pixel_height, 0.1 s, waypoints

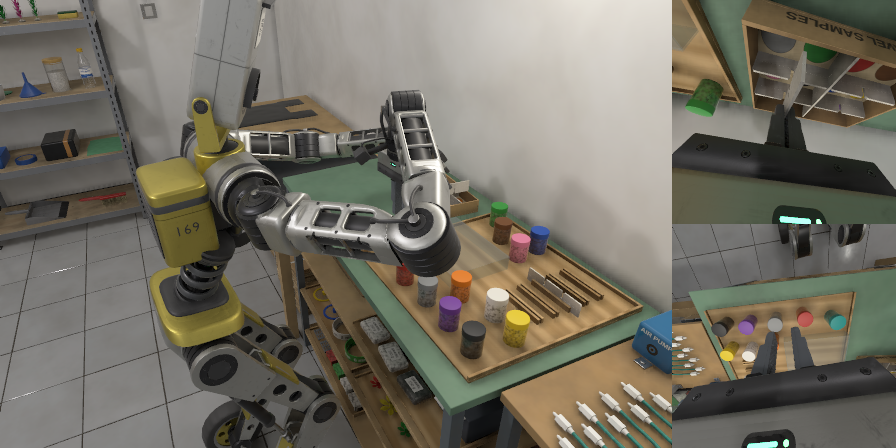R 110 468 824, 0 100 0, -49 0 87, 21. L 293 627 1241, 56 81 18, -31 0 95, 2. Base. Camera 705, -2 51 86, 100 5 0

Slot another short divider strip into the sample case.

R401210237 L445186075500501500498 B500500500
